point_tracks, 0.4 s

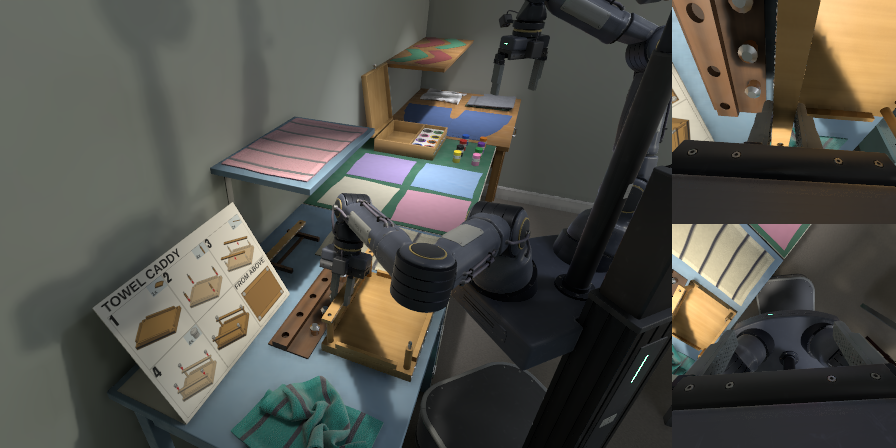R 452 -346 1048, 0 84 54, 93 -21 31, 110. L 11 178 993, -13 95 28, 91 22 -35, 23. Base. Camera 794, 0 -84 -54
0: (525.0, 34.8, 0.983)
1: (492.7, 89.0, 1.028)
2: (533.3, 83.8, 1.069)
10: (346.2, 250.5, 0.960)
11: (347.7, 299.8, 0.986)
12: (331.4, 294.7, 1.000)
base: (0.000, 0.000, 0.000)

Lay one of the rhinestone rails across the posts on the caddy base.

0: (525.1, 34.8, 0.983)
1: (492.7, 89.0, 1.028)
2: (533.4, 83.8, 1.069)
10: (346.1, 253.2, 0.964)
11: (343.3, 300.8, 0.994)
12: (335.6, 298.4, 1.001)
